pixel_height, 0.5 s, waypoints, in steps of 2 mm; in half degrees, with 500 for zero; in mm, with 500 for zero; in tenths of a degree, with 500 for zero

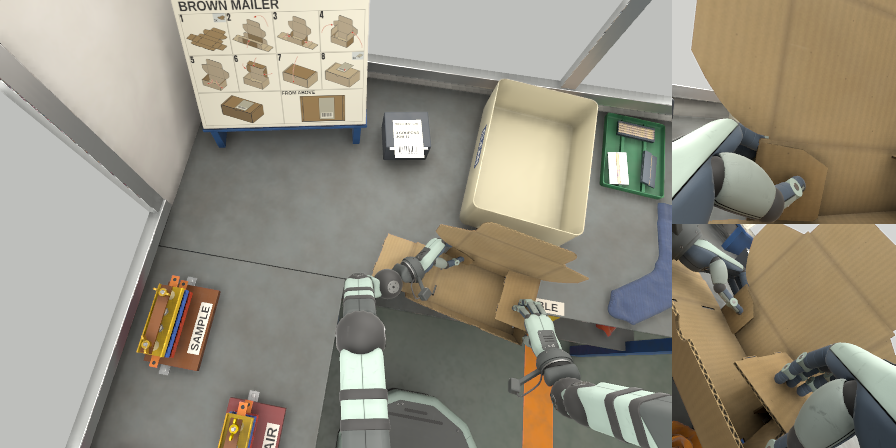R 407 930 91, -2 95 32, -2 -32 95, 55, tips -2 6 104, 18 69 107, 4 77 105, -10 77 102. L 304 964 253, 93 36 -7, -20 35 -92, 2, tips 14 -34 101, 17 -51 106, 3 -47 105, -11 -46 102. Base. Camera 1827, 0 94 33, 100 0 0

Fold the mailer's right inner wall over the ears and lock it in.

R516319447498498501484t514523498i500492499m500492500r500493500 L462257429501499500498t498489495i500511497m500505497r500502499 B500500500
